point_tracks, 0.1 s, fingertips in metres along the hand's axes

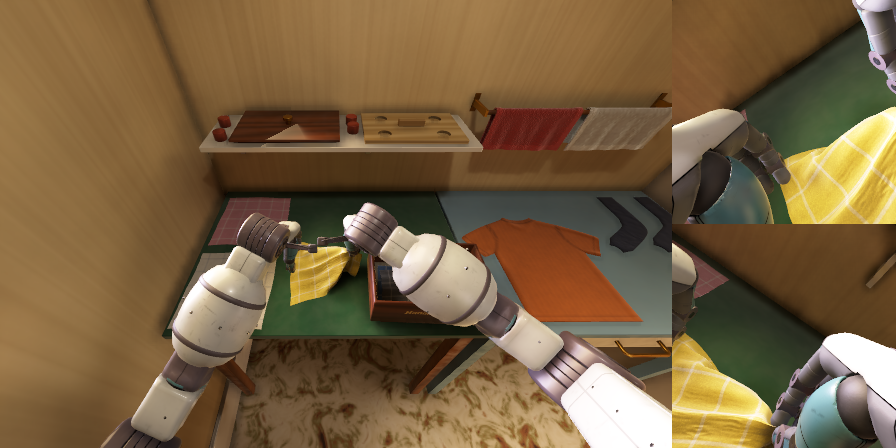R 49 79 757, 0 69 73, -1 -73 69, 0, tips 22 54 150, 30 70 153, 6 67 152. L -128 97 773, -1 69 72, 0 72 -69, 58, tips 21 -19 153, 30 -97 154, 6 -98 155. Base. Head 0 46. Camera 682, 0 -70 -72
0: (353.6, 221.7, 0.669)
1: (351.8, 252.6, 0.750)
2: (351.5, 247.1, 0.763)
3 thumb: (0.022, 0.054, 0.150)
4 index: (0.030, 0.070, 0.153)
5 middle: (0.006, 0.067, 0.152)
10: (287.1, 228.5, 0.686)
11: (290.7, 266.4, 0.746)
12: (293.7, 245.2, 0.800)
13 thumb: (0.021, -0.019, 0.153)
14 index: (0.030, -0.097, 0.154)
15 middle: (0.006, -0.098, 0.155)
base: (0.000, 0.000, 0.000)
head: (-0.002, 0.798)

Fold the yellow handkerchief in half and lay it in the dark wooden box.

0: (353.7, 221.7, 0.669)
1: (351.9, 252.6, 0.750)
2: (351.5, 247.2, 0.763)
3 thumb: (0.024, 0.069, 0.144)
4 index: (0.029, 0.057, 0.148)
5 middle: (0.006, 0.065, 0.150)
10: (289.8, 231.3, 0.685)
11: (293.3, 269.2, 0.745)
12: (295.8, 247.5, 0.800)
13 thumb: (0.021, -0.018, 0.153)
14 index: (0.030, -0.098, 0.154)
